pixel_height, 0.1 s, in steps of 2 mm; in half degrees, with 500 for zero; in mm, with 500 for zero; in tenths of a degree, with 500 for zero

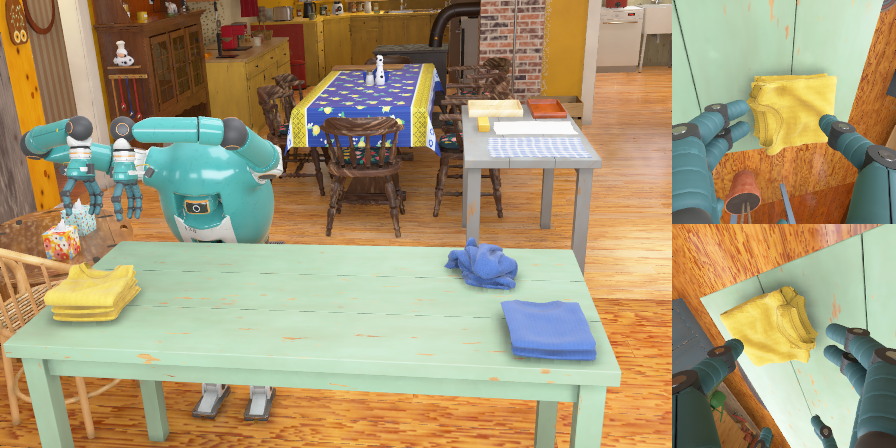R -761 645 1907, -3 95 -31, 41 30 86, 79, tips 0 -48 146, 12 47 147, -12 47 147. L -612 642 1841, -3 97 -26, -15 -26 -95, 67, tips 0 43 145, 12 -41 147, -12 -41 147. Base. Camera 1661, -2 35 94, 100 4 0

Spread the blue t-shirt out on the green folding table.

R087210503497517495507t500495500i500505500m500505500 L126213510500500500501t500500500i500500500m500500500
